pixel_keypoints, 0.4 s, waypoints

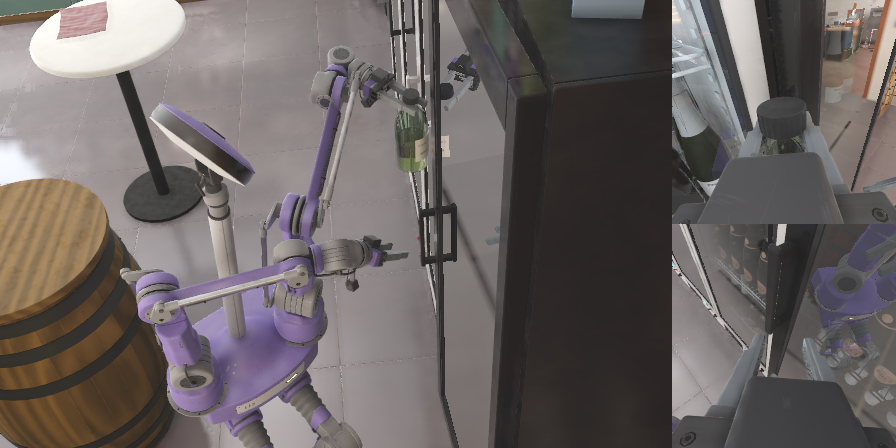R 152 68 1992, 64 -2 77, 72 38 -59, 41. L 198 -286 1907, 78 51 -37, -63 59 -51, 32. Camera 2464, -11 -72 -69

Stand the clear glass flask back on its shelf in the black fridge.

R542531544562514539580531539 L545258482583293486587287477
